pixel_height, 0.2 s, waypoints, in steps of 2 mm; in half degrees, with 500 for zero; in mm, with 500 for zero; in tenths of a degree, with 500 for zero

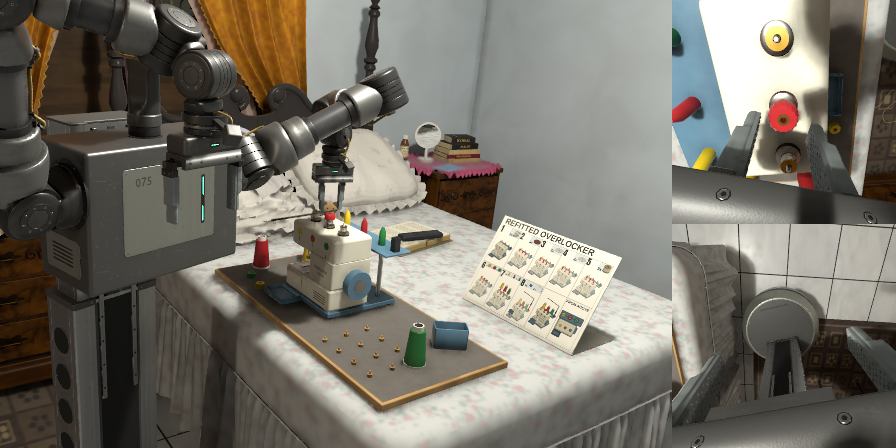R -189 307 997, 0 100 0, -63 0 -78, 110. L 19 526 1820, 0 100 0, -96 0 -28, 43. Base. Camera 1529, 2 30 95, 100 -7 0

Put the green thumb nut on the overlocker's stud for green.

R203207611500500500500 L330199509500499500500 B500500500
